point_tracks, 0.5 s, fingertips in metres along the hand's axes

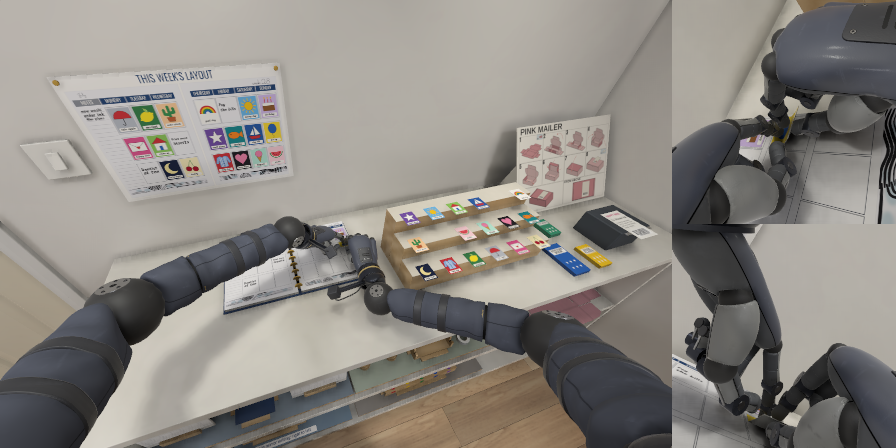R 35 65 784, -23 -1 97, -6 -100 -3, 0, tips 15 39 124, 16 55 125, 7 45 63, -10 43 56, -22 42 51. L -26 95 786, 5 70 71, -55 62 -56, 0, tips 33 -78 95, 30 -117 118, 6 -41 64, -10 -37 59, -22 -38 54. Base. Head -9 42. Camera 606, 0 -74 -67
0: (359.5, 249.0, 0.668)
1: (346.8, 248.0, 0.785)
2: (346.4, 241.3, 0.784)
3 thumb: (0.015, 0.039, 0.124)
4 index: (0.016, 0.055, 0.125)
5 middle: (0.007, 0.045, 0.063)
6 ring: (-0.010, 0.043, 0.056)
7 little: (-0.022, 0.042, 0.051)
10: (322.8, 227.4, 0.700)
11: (324.4, 257.2, 0.780)
12: (328.2, 252.6, 0.791)
13 thumb: (0.033, -0.078, 0.095)
14 index: (0.030, -0.117, 0.118)
15 middle: (0.006, -0.041, 0.064)
16 ring: (-0.010, -0.037, 0.059)
17 little: (-0.022, -0.038, 0.054)
base: (0.000, 0.000, 0.000)
head: (-0.155, 0.735)

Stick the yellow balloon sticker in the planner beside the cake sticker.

0: (359.4, 248.9, 0.669)
1: (347.0, 250.4, 0.786)
2: (346.3, 238.8, 0.785)
3 thumb: (0.016, 0.025, 0.123)
4 index: (0.015, 0.064, 0.125)
5 middle: (0.006, 0.045, 0.070)
6 ring: (-0.010, 0.041, 0.064)
7 little: (-0.021, 0.039, 0.056)
10: (322.3, 230.1, 0.710)
11: (322.4, 260.5, 0.786)
12: (326.2, 256.1, 0.799)
13 thumb: (0.032, -0.078, 0.095)
14 index: (0.025, -0.094, 0.126)
17 little: (-0.022, -0.038, 0.055)
